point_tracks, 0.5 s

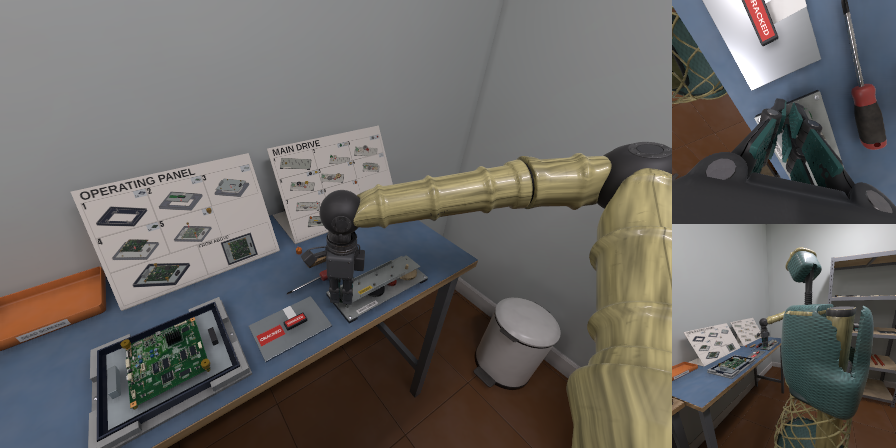R 13 167 717, 1 82 57, 13 -57 81, 8. Base. Head -20 35. Camera 606, 0 -81 -58
0: (340.8, 254.8, 0.648)
1: (340.0, 297.7, 0.706)
2: (341.3, 288.8, 0.729)
base: (0.000, 0.000, 0.000)
head: (-0.341, 0.619)

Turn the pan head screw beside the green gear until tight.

0: (342.4, 257.3, 0.640)
1: (346.6, 302.0, 0.694)
2: (337.0, 289.9, 0.724)
